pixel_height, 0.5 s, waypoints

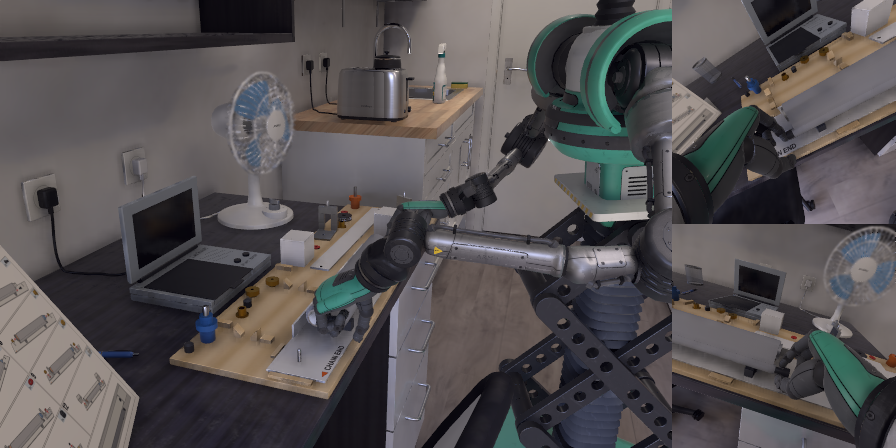R 134 461 1186, -48 83 -30, -86 -36 37, 5, tips 13 34 124, 15 62 125, 7 45 63, -11 43 56, -22 42 51. L 15 459 801, 7 98 18, 94 -1 -34, 13, tips 15 -27 125, 16 -66 125, 6 -44 74, -10 -41 66, -22 -39 60. Base. Camera 511, 0 33 94, 100 0 0

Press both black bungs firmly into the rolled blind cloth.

R398241050502500492508t502493500i500504500m500499505r501498506l501498504 L345331052500501500501t500500500i501502500m500500499r500500499l500500500 B500500500
